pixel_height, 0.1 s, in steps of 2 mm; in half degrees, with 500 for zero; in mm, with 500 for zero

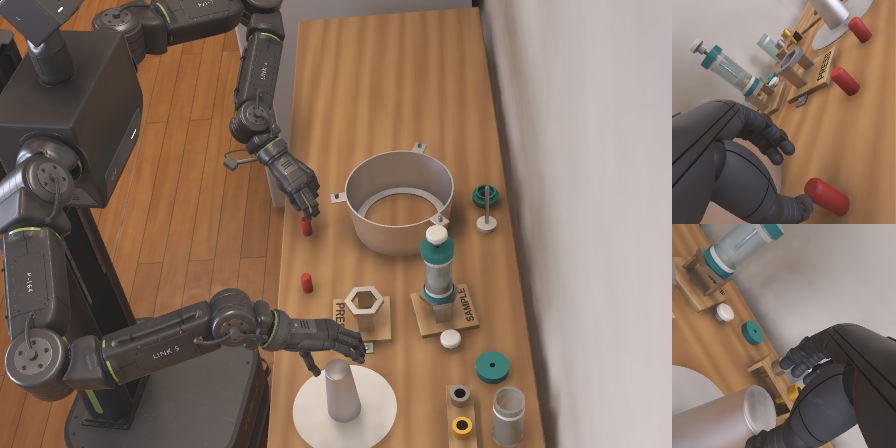R -132 1264 901, 31 94 -15, 93 -26 26, 63, tips 13 4 105, 18 79 106, 3 80 105, -10 79 102, -24 79 90. L -203 1338 1319, 24 96 -16, -59 27 76, 35, tips 13 -17 104, 20 -64 105, 5 -64 105, -8 -34 55, -17 -33 50. Camera 2223, -8 72 69, 99 10 0

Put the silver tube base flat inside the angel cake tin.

R335369466500500500499t500498499i500498499m500496500r500498500l501498501 L304218430500500500483t501484497i499508499m500508498r500500499l500500499
